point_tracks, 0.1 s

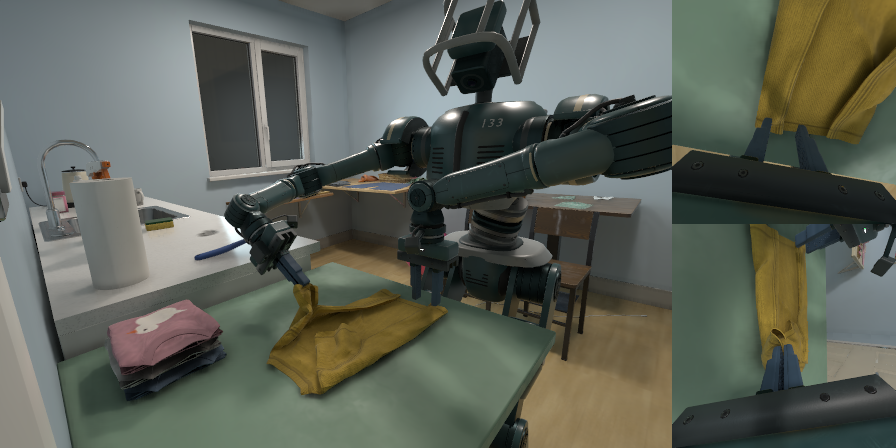R -69 116 649, 66 69 -31, 48 -69 -53, 3. L 186 148 672, 4 97 23, -70 -13 71, 34. Base. Camera 1182, -5 -97 -23
0: (264.9, 238.5, 0.686)
1: (297.9, 284.4, 0.655)
2: (302.8, 277.5, 0.643)
10: (426.2, 238.9, 0.645)
11: (413.7, 291.2, 0.691)
12: (437.0, 298.7, 0.653)
base: (0.000, 0.000, 0.000)

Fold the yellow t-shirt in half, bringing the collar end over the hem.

0: (264.9, 238.5, 0.686)
1: (297.7, 284.7, 0.656)
2: (303.1, 277.2, 0.642)
10: (426.1, 241.7, 0.647)
11: (413.6, 293.8, 0.693)
12: (436.9, 301.4, 0.655)
